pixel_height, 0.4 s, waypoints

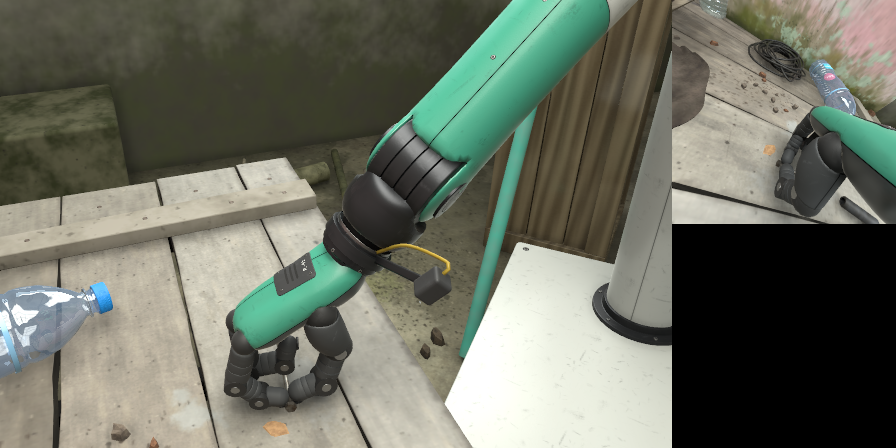R -49 505 475, 1 100 0, -99 1 -15, 0, tips 24 47 133, 28 67 135, 9 54 87. Camera 504, 0 53 85, 100 0 0

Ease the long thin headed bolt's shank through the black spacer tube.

R286387014t500504499i500497499m500501495
